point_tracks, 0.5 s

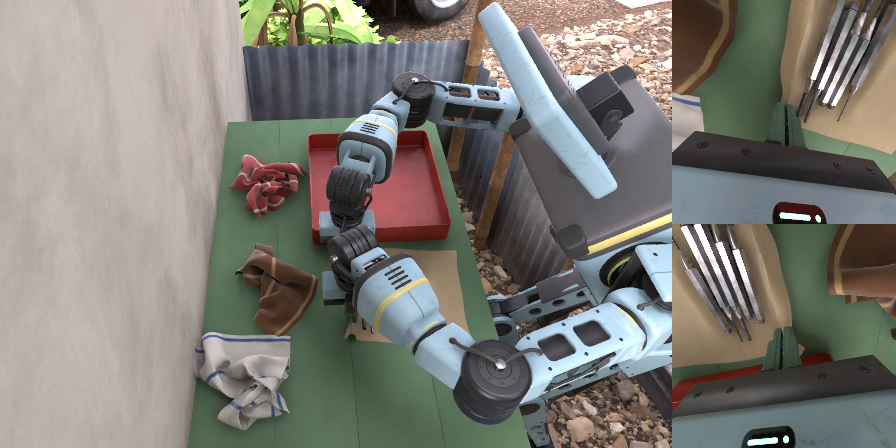R 21 72 1205, -1 69 73, -100 3 -5, 1. L 31 184 1109, 0 67 74, 100 -4 4, 2. Base. Camera 974, 0 -68 -73
0: (346.1, 217.8, 1.118)
1: (349.5, 255.7, 1.206)
2: (339.7, 256.1, 1.205)
10: (351.8, 278.9, 1.020)
11: (355.8, 314.5, 1.109)
12: (345.0, 315.0, 1.108)
base: (0.000, 0.000, 0.000)

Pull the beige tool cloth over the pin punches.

0: (358.2, 213.9, 1.112)
1: (356.5, 252.7, 1.199)
2: (347.1, 252.6, 1.197)
10: (366.0, 273.5, 1.010)
11: (364.0, 310.2, 1.098)
12: (354.0, 310.3, 1.097)
